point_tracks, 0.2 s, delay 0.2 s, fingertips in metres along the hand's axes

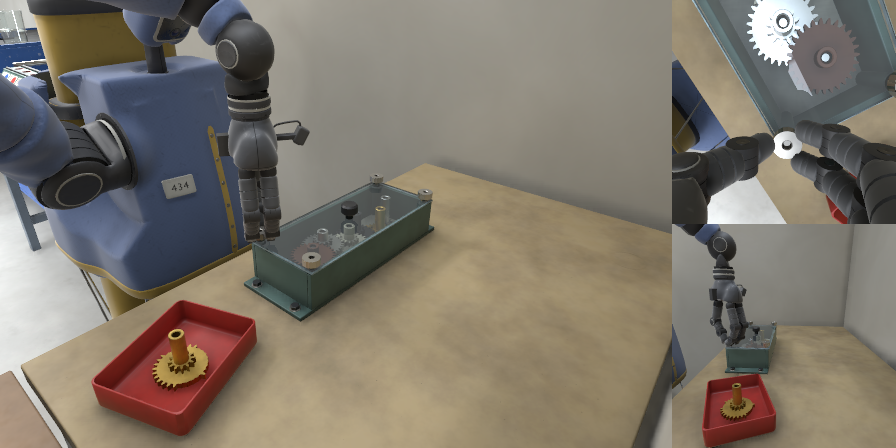R -124 1 741, -1 88 48, 28 46 -84, 15, tips 0 -20 176, 15 19 178, -15 17 177. Base. Camera 1283, 0 -88 -48
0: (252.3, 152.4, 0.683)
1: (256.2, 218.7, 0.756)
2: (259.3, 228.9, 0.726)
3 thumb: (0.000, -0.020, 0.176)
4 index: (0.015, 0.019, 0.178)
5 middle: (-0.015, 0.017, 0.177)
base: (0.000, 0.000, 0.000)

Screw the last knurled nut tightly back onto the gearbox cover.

0: (253.7, 152.0, 0.683)
1: (263.0, 220.9, 0.748)
2: (255.2, 226.1, 0.733)
3 thumb: (0.000, 0.005, 0.164)
4 index: (0.015, -0.002, 0.169)
5 middle: (-0.015, -0.001, 0.169)
